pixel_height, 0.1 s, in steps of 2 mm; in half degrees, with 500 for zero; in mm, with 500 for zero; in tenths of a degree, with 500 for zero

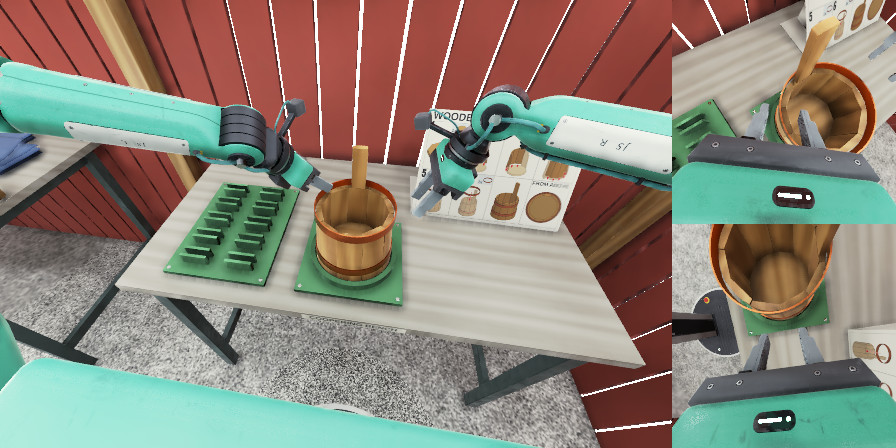R 172 377 403, -36 93 5, 16 1 99, 44. L -37 368 463, 52 74 42, 61 2 -79, 44. Base. Camera 1389, 0 74 67, 100 0 0

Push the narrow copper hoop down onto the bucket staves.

R413198509 L316180512495518506500 B500500500
